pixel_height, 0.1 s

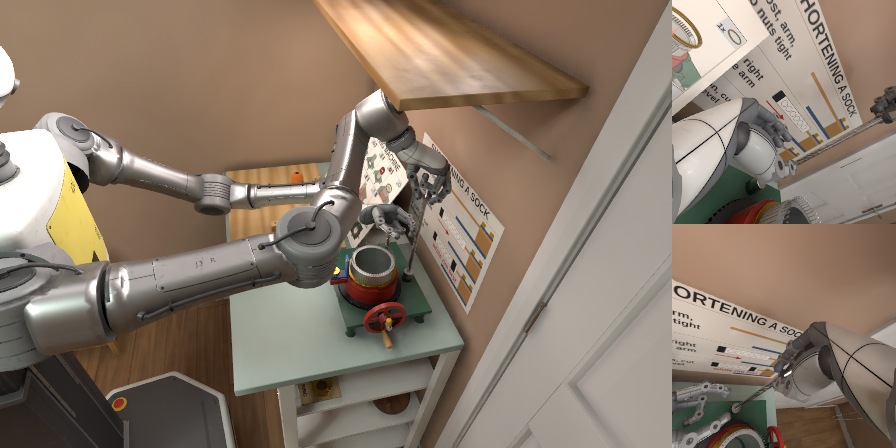R 228 548 738, 8 100 -2, 97 -8 -22, 10, tips 16 37 134, 26 60 134, 3 67 136, -11 46 61. L 207 710 784, 43 0 -90, -90 -5 -43, 30, tips 15 -28 134, 26 -74 136, 7 -74 135, -11 -43 71. Base. Camera 898, 3 66 75, 100 -4 0

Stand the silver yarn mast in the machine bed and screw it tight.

R425195350500500500500t500501499i500501500m499501500r500500500 L402232188500500500500t500500500i500500500m500499501r500500500 B500500500
